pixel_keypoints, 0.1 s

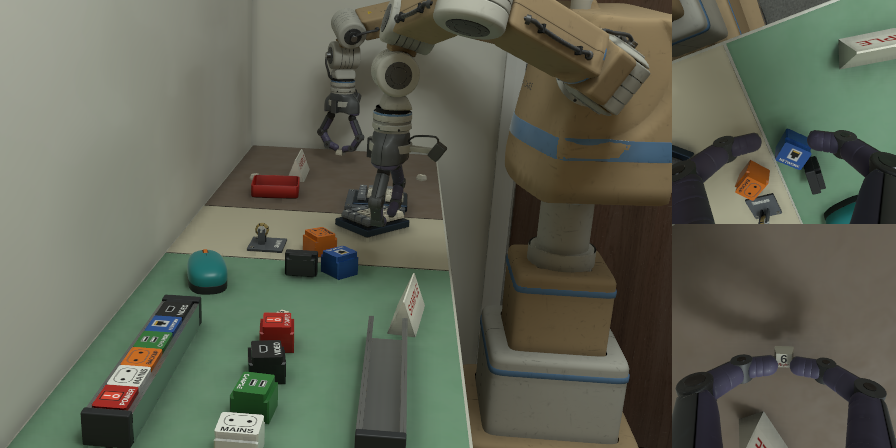R 10 -177 2016, -4 95 32, 86 19 -48, 10, tips 0 -14 130, 0 13 130. L 80 -3 1297, -4 95 32, -35 29 -89, 39, tips 0 29 130, 0 -27 131. Base. Camera 1355, 4 -95 -32

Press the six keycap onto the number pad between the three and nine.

R511298471505373469513374474t500504498i500493496 L553385500544502501554489498t500500500i500500500 B500500500
